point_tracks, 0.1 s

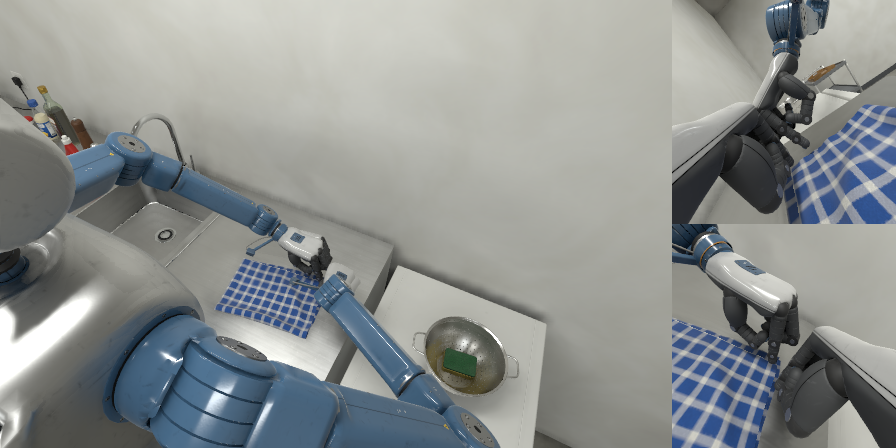R -33 231 1238, -23 59 78, 37 -68 63, 0, tips 30 62 114, 24 68 177, 9 62 106, -14 57 94, -31 55 85. L -53 184 1274, 41 78 48, -80 5 60, 0, tips 30 -63 114, 25 -67 177, 9 -62 105, -15 -58 94, -31 -55 85. Camera 1149, 3 -69 -72
0: (333.3, 275.8, 1.145)
1: (323.9, 295.6, 1.232)
2: (326.3, 290.7, 1.244)
3: (0.030, 0.062, 0.114)
4: (0.024, 0.068, 0.177)
5: (0.009, 0.062, 0.106)
6: (-0.014, 0.057, 0.094)
7: (-0.031, 0.055, 0.085)
10: (303.4, 250.9, 1.216)
11: (317.1, 277.0, 1.280)
12: (321.6, 277.2, 1.268)
13: (0.030, -0.063, 0.114)
14: (0.025, -0.067, 0.177)
15: (0.009, -0.062, 0.105)
16: (-0.015, -0.058, 0.094)
17: (-0.031, -0.055, 0.085)

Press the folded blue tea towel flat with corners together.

0: (331.3, 277.6, 1.145)
1: (322.5, 296.9, 1.233)
2: (325.3, 292.1, 1.245)
3: (0.030, 0.063, 0.114)
4: (0.024, 0.067, 0.177)
5: (0.009, 0.061, 0.106)
10: (305.0, 252.8, 1.218)
11: (318.7, 278.7, 1.281)
12: (323.4, 278.9, 1.269)
13: (0.031, -0.063, 0.114)
14: (0.024, -0.068, 0.177)
17: (-0.031, -0.055, 0.084)
